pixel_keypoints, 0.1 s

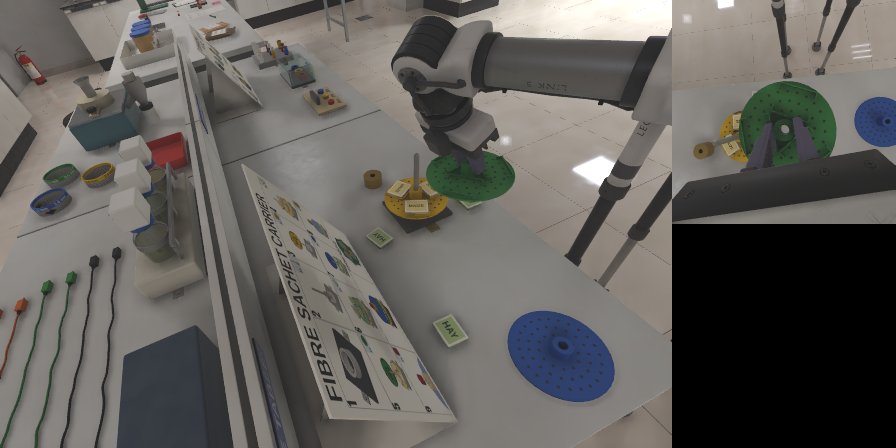R 225 -105 560, 53 42 74, 49 56 -67, 26. Base. Camera 563, -16 -70 -70

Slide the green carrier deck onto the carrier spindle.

R593309542605374532615379567 B500500500
